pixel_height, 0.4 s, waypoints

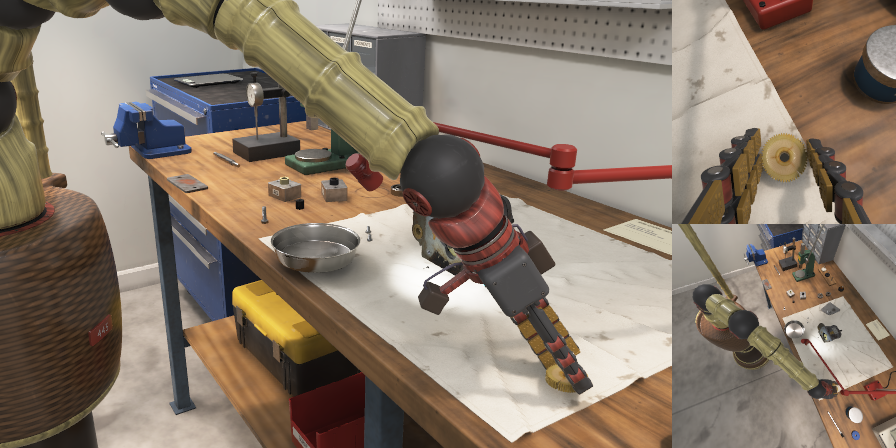R 261 418 622, 57 82 6, 10 0 -99, 44. Camera 464, 0 37 93, 100 0 0

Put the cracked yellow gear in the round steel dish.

R436323052500500500492
